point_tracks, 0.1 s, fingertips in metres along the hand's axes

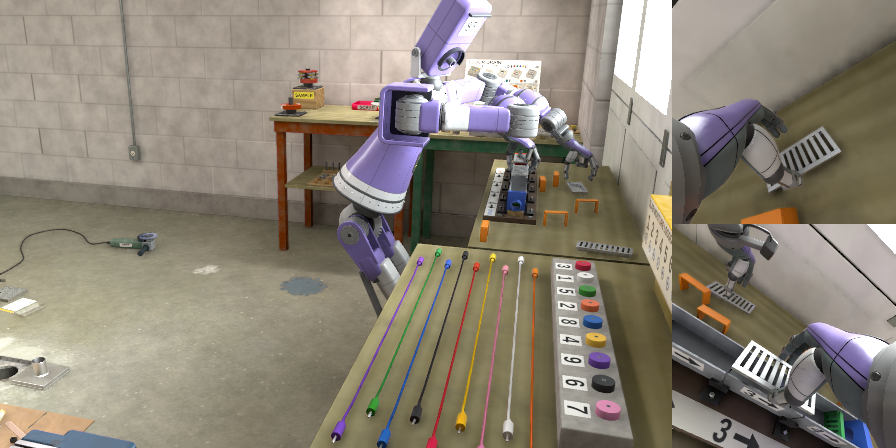R 624 -188 2197, 0 95 31, 96 9 -27, 47, tips 16 14 124, 24 76 125, 7 77 125, -10 43 55. L 873 -172 2345, 0 95 31, -98 -5 17, 68, tips 15 -5 124, 23 -88 125, 6 -88 125, -10 -40 66. Base. Camera 1499, 0 -95 -31
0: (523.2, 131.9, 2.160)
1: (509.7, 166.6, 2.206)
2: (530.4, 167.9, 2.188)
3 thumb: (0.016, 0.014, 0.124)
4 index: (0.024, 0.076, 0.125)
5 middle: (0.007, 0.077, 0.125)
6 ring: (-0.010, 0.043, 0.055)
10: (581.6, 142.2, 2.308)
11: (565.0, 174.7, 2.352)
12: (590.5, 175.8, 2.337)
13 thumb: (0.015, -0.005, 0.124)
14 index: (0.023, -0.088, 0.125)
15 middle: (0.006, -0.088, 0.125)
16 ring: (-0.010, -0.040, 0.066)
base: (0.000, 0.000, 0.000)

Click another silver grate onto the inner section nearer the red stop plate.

0: (522.8, 132.3, 2.160)
1: (511.7, 167.3, 2.204)
2: (528.0, 168.2, 2.190)
3 thumb: (0.019, 0.050, 0.114)
4 index: (0.022, 0.058, 0.122)
5 middle: (0.006, 0.059, 0.120)
10: (581.4, 143.5, 2.309)
11: (564.8, 176.0, 2.353)
12: (590.4, 177.0, 2.339)
15 middle: (0.006, -0.089, 0.125)
